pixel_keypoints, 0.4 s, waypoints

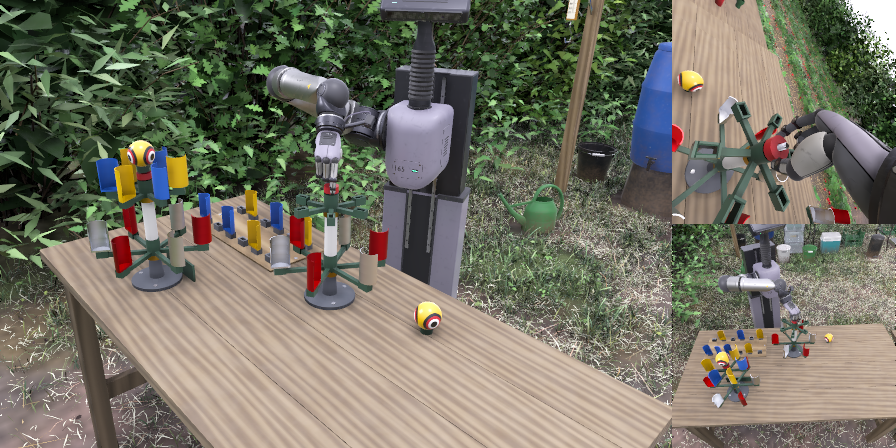R -10 -81 1190, -2 91 41, -12 40 -91, 11, tips 3 24 103, 18 58 105, 6 37 53, -8 35 48. Base. Camera 686, 2 -91 -41

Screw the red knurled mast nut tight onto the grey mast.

R496360499496440494494444503t522536482i499473488m500499501r500500500 B500500500
